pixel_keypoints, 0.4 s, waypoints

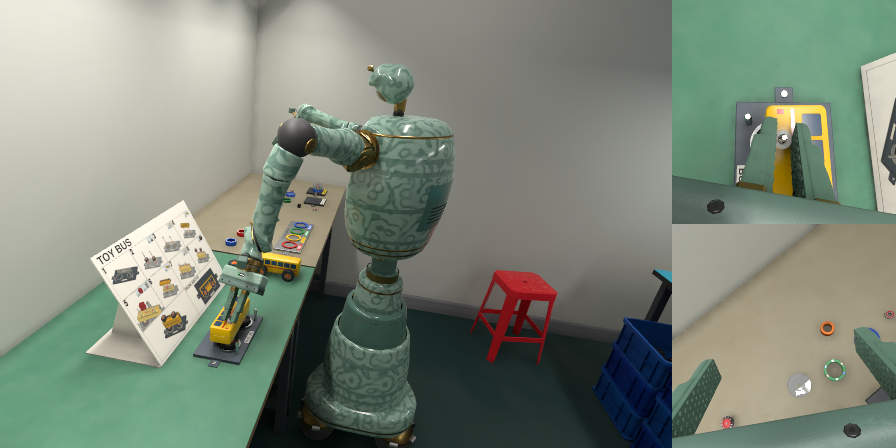R -258 -400 1976, -61 51 61, 58 -23 78, 110. L -265 233 1013, -29 93 -24, -94 -23 27, 13. Base. Camera 720, 12 -92 -37

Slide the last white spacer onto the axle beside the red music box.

R460353500 L411568500387632502403641498 B500500500
